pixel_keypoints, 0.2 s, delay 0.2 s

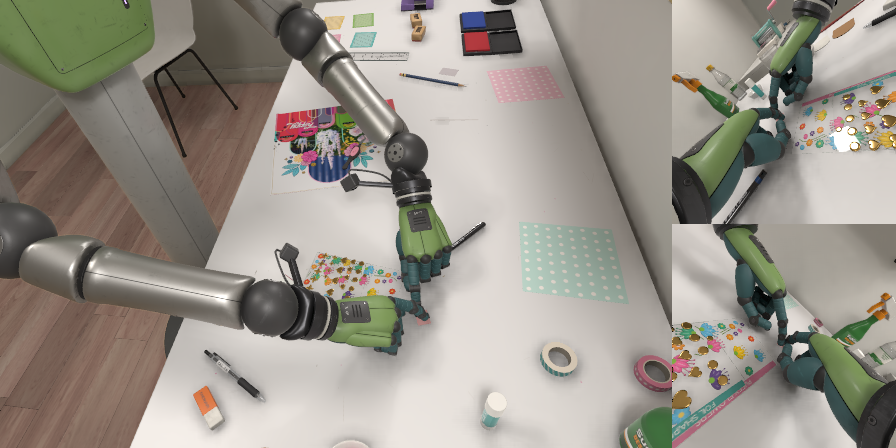R 83 176 677, 38 59 71, 92 -33 -22, 0, tips 33 78 94, 28 110 121, 5 40 64, -10 38 59, -22 37 55. L 139 103 736, 14 84 53, -7 -52 85, 0, tips 33 -78 94, 29 -113 120, 6 -40 64, -10 -38 59, -22 -38 55. Camera 621, -12 -66 -74

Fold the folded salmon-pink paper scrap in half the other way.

R526612500545666500557661500t500500500i501500501m500500500r500499501l500500500 L576500494577580496580591496t500500501i499505502m500501500r500501500l500500500
